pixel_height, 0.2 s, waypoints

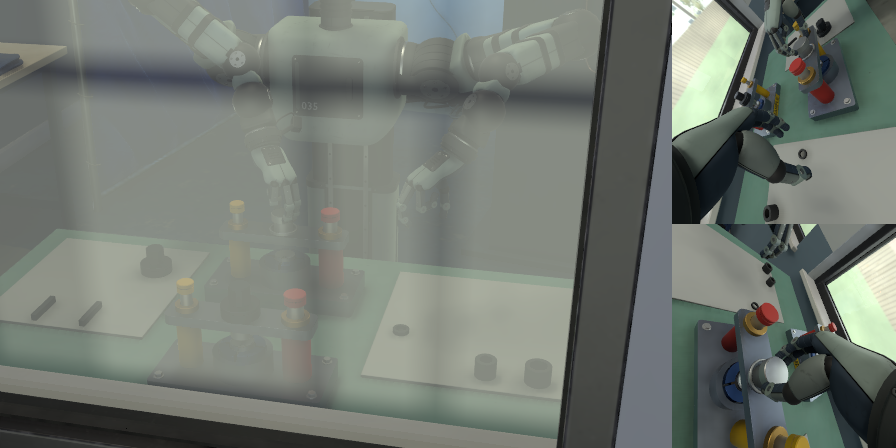R -98 687 1558, -1 100 -1, 45 0 -89, 35, tips 13 15 104, 20 62 105, 5 63 105, -8 36 47. L 145 672 1499, 0 100 0, 92 0 39, 56, tips 12 -5 105, 20 -73 105, 5 -73 105, -9 -34 55. Base. Camera 844, 0 42 91, 100 1 0

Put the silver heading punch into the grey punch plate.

R282212153500500500485t501519496i499491498m500491497r500499501 L424215172500500500501t500501500i500500500m500500500r500500500 B500500500
